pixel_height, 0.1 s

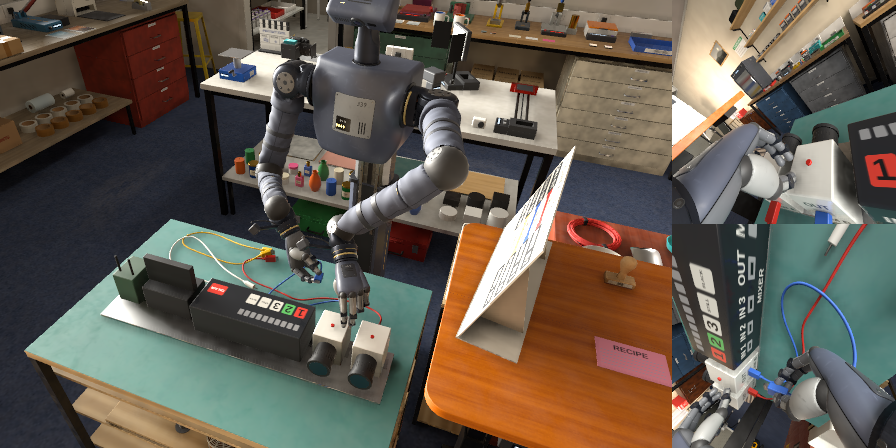R -20 870 917, 72 3 -70, -11 99 -7, 6, tips 15 37 124, 24 59 125, 6 58 126, -10 43 56, -22 42 51. L 56 859 753, 6 94 -34, -18 35 92, 14, tips 15 -33 124, 24 -62 125, 6 -62 125, -10 -40 66, -21 -40 60. Base. Camera 979, 2 60 80, 100 -4 0

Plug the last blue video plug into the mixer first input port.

R313278105510511489494t503526488i498487495m500486493r500500500l501500501 L345320109501500499523t503523503i500500500m500500500r500500499l500500500 B500500500
